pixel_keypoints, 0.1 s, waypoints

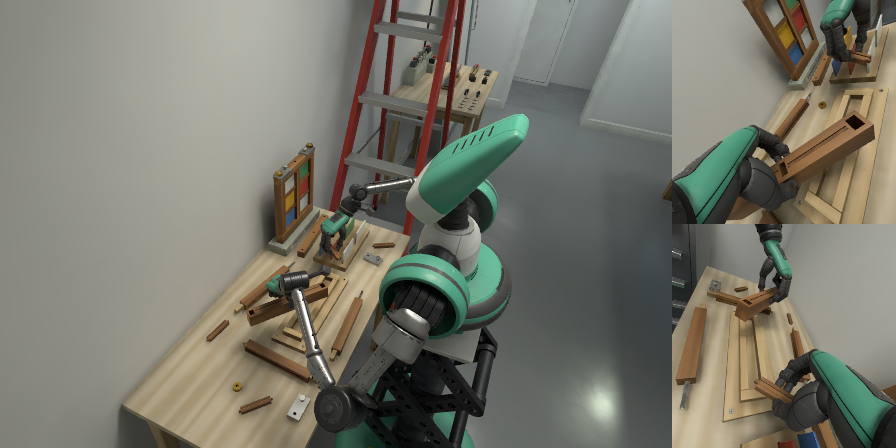R -7 91 1534, -2 87 49, -85 25 -47, 13, tips 16 33 123, 23 62 125, 6 61 124, -10 43 56, -22 42 50. L -148 236 1325, -1 77 64, 49 57 -67, 25, tips 16 -26 124, 25 -66 126, 7 -66 125, -10 -43 56, -22 -42 51. Base. Camera 1158, 5 -78 -62

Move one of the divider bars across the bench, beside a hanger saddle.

R517503516519543516515547518t502516494i499492498m500493497r500500500l501499501 L464557540467599547461590535t502481494i498511497m499508497r500500500l501501501 B500500500
